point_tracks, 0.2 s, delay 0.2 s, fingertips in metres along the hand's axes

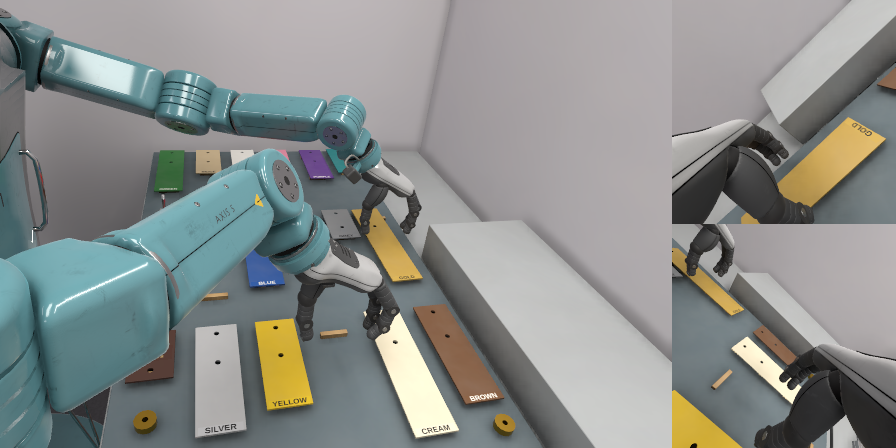R 4 125 577, -10 85 52, 97 -5 26, 64, tips 15 7 125, 21 87 126, 4 87 125. L 94 5 882, -10 85 52, -96 5 -27, 65, tips 15 -7 125, 21 -86 126, 4 -87 126. Base. Camera 512, 10 -85 -52
0: (350.1, 244.6, 0.514)
1: (304.5, 329.4, 0.566)
2: (371.4, 322.3, 0.587)
3 thumb: (0.015, 0.007, 0.125)
4 index: (0.021, 0.087, 0.126)
5 middle: (0.004, 0.087, 0.125)
10: (396.5, 166.9, 0.819)
11: (364.0, 226.8, 0.870)
12: (406.7, 224.5, 0.893)
13 thumb: (0.015, -0.007, 0.125)
14 index: (0.021, -0.086, 0.126)
15 middle: (0.004, -0.087, 0.126)
base: (0.000, 0.000, 0.000)

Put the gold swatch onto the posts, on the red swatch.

0: (350.1, 244.6, 0.514)
1: (304.3, 329.4, 0.566)
2: (371.6, 322.3, 0.587)
5 middle: (0.004, 0.086, 0.125)
10: (395.0, 172.5, 0.824)
11: (362.7, 231.8, 0.875)
12: (405.1, 229.2, 0.898)
13 thumb: (0.015, -0.007, 0.124)
